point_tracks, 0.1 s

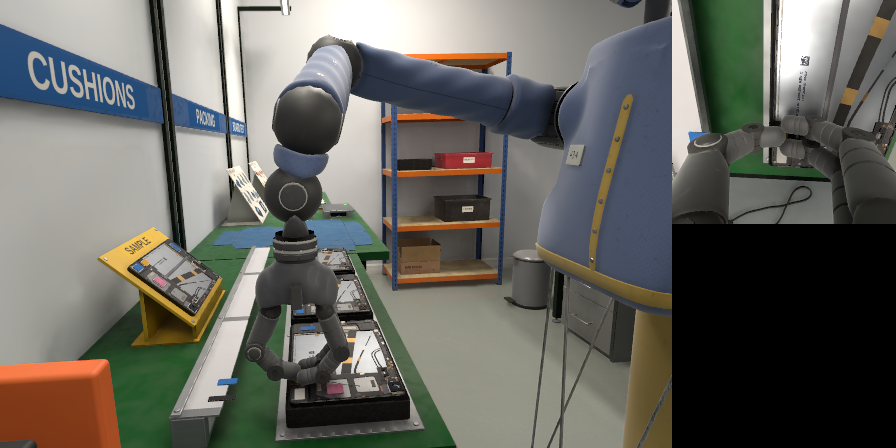R -51 220 606, 2 98 17, 100 -3 7, 0, tips 0 -10 156, 15 6 158, -15 6 158. Base. Camera 1163, -3 -98 -18
0: (296.3, 297.0, 0.585)
1: (292.3, 378.1, 0.605)
2: (306.5, 377.2, 0.606)
3: (0.000, -0.010, 0.156)
4: (0.015, 0.006, 0.158)
5: (-0.015, 0.006, 0.158)
base: (0.000, 0.000, 0.000)

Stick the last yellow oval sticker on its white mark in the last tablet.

0: (296.5, 304.6, 0.587)
1: (292.7, 385.0, 0.607)
2: (307.1, 384.1, 0.609)
3: (0.000, -0.009, 0.158)
4: (0.015, 0.006, 0.159)
5: (-0.015, 0.006, 0.159)
